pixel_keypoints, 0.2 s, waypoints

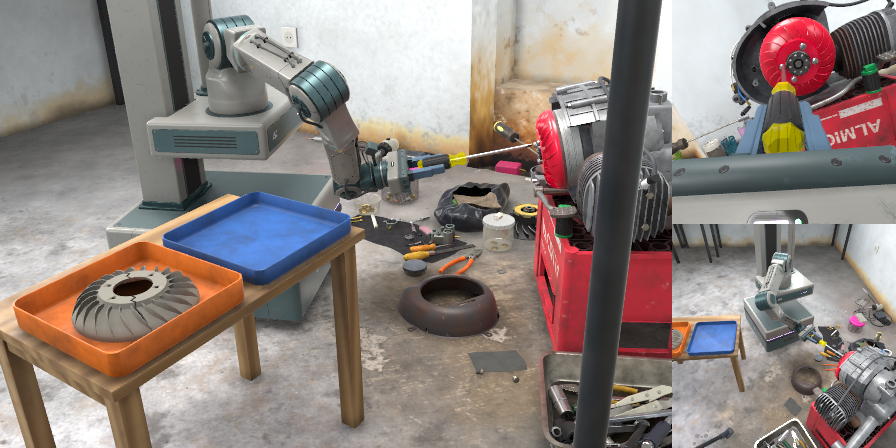R 242 -141 1677, 96 -17 -21, -5 66 -75, 31. Base. Camera 952, -6 -91 -42

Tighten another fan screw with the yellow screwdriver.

R552422500601408500601410499 B500500500
